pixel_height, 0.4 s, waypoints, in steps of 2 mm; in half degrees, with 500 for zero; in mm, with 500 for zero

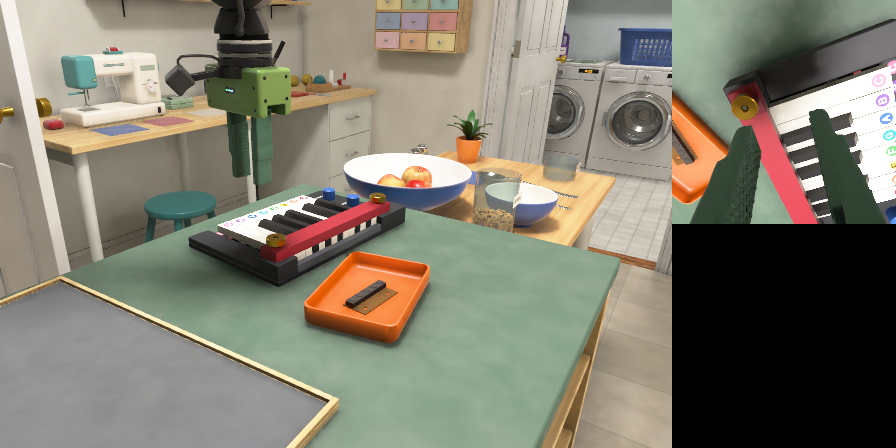R -105 190 623, 0 100 0, -70 0 72, 35. Camera 1158, 0 37 93, 100 -1 0

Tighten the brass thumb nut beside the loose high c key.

R246174486500500501500
